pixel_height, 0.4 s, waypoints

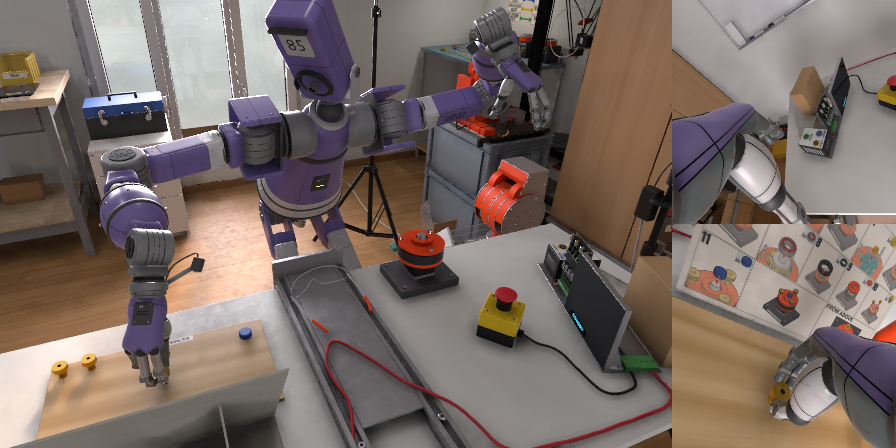R -321 651 605, 0 100 0, 2 0 -100, 19, tips 15 31 125, 24 65 125, 6 65 125, -10 41 58. L 427 353 1103, 0 100 0, -69 0 72, 96, tips 15 12 123, 21 -106 124, 4 -106 125, -13 -107 122. Base. Camera 688, -1 50 87, 100 1 0

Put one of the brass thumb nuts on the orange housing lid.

R157335115500500500485t501511497i499494498m500494498r500501498 B500500500
